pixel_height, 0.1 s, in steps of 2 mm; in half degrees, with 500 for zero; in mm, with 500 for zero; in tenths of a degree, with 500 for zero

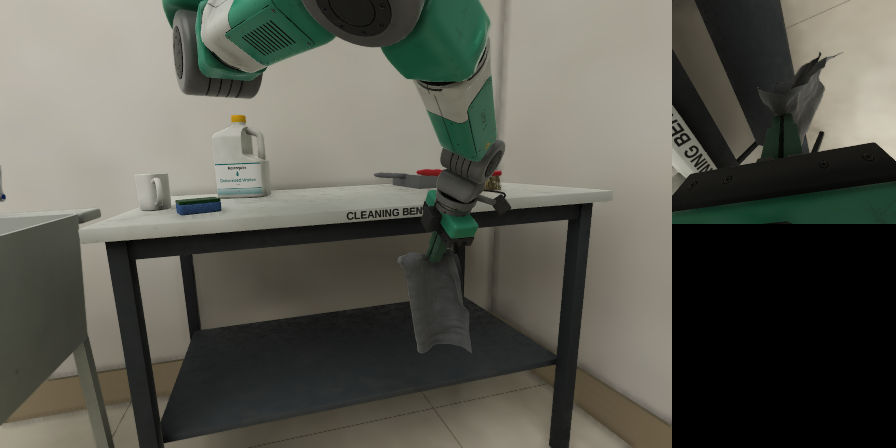R 190 191 656, -11 86 49, 19 50 -84, 3. Base. Camera 970, -1 18 98, 100 4 0

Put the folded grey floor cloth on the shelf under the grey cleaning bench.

R433264378500500500501 B500500500
